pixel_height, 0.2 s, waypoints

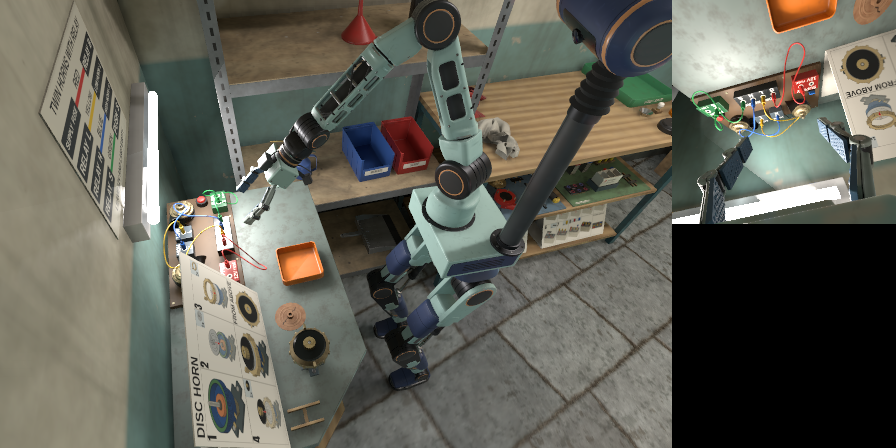R -217 793 738, -65 74 -18, 28 1 -96, 110. Base. Camera 1017, 3 76 65, 100 -4 0

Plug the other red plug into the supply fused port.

done
